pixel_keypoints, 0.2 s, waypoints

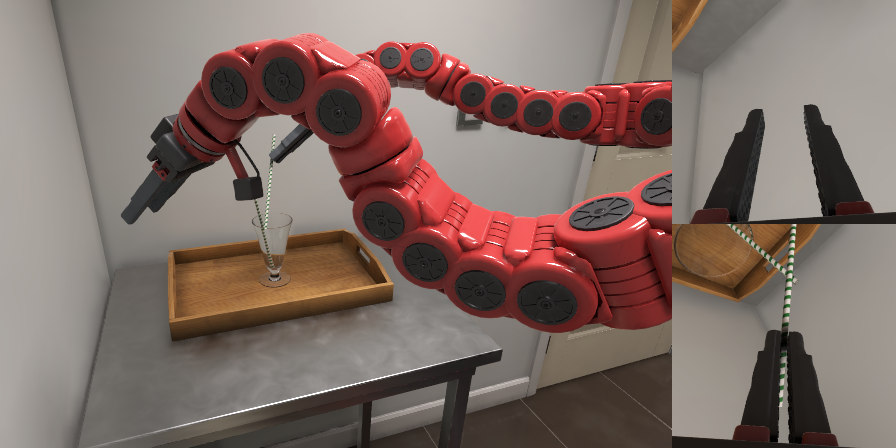R -119 -139 918, -75 65 15, -31 -15 -94, 5. L -246 -21 578, -67 54 52, -37 37 -85, 32. Camera 548, 1 -92 -40

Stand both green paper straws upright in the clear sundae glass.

R485320524445376531441376524 L355388500
